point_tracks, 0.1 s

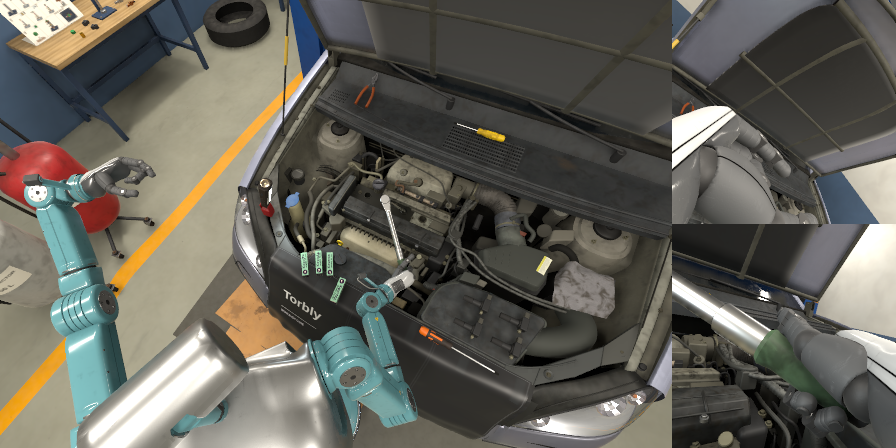R 252 164 1136, 34 -22 92, 85 -35 -40, 0, tips 66 98 74, 21 37 73, 5 33 62. L -434 -92 705, 90 35 -25, -42 81 -41, 25, tips 15 -19 124, 15 -74 125, 6 -43 74. Base. Camera 2006, -7 -48 -88
0: (399.8, 281.6, 1.027)
1: (402.3, 269.5, 1.140)
2: (407.5, 267.8, 1.132)
3: (0.066, 0.098, 0.074)
4: (0.021, 0.037, 0.073)
5: (0.005, 0.033, 0.062)
10: (101.9, 165.7, 0.735)
11: (133.8, 189.5, 0.696)
12: (147.3, 174.3, 0.714)
13: (0.015, -0.019, 0.124)
14: (0.015, -0.074, 0.125)
15: (0.006, -0.043, 0.074)
base: (0.000, 0.000, 0.000)

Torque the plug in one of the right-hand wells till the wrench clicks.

0: (396.4, 280.6, 1.033)
1: (400.3, 270.3, 1.147)
2: (405.4, 268.6, 1.139)
3: (0.064, 0.096, 0.080)
4: (0.022, 0.037, 0.066)
5: (0.005, 0.039, 0.055)
10: (101.5, 165.7, 0.736)
11: (133.4, 189.5, 0.697)
12: (146.9, 174.2, 0.715)
15: (0.006, -0.044, 0.073)
